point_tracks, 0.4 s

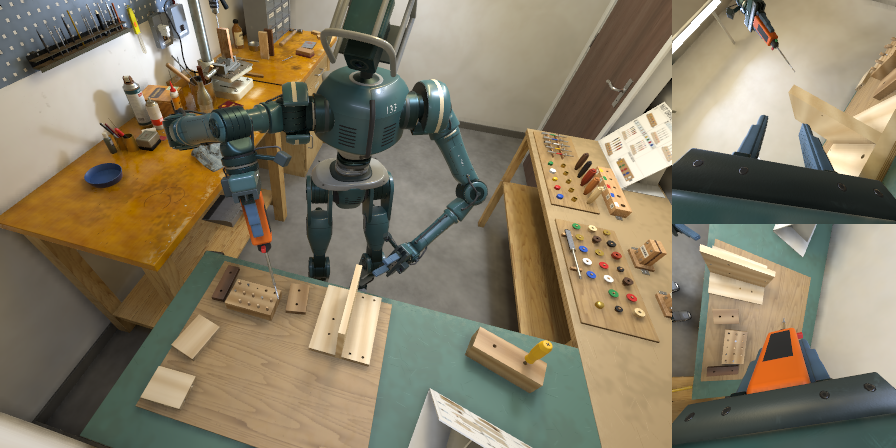R -164 5 693, 15 91 38, 16 36 -92, 42. L 143 135 1024, -59 15 -79, -51 69 51, 44. Base. Camera 978, 5 -67 -74
0: (242.2, 169.8, 0.647)
1: (257.9, 220.1, 0.722)
2: (256.3, 230.9, 0.665)
10: (397.8, 257.4, 1.119)
11: (375.0, 272.9, 1.041)
12: (386.9, 260.0, 1.008)
base: (0.000, 0.000, 0.000)

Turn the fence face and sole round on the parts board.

0: (242.1, 169.2, 0.647)
1: (257.8, 220.4, 0.717)
2: (256.4, 229.4, 0.669)
10: (384.5, 253.9, 1.137)
11: (364.1, 273.1, 1.057)
12: (380.6, 267.4, 1.020)
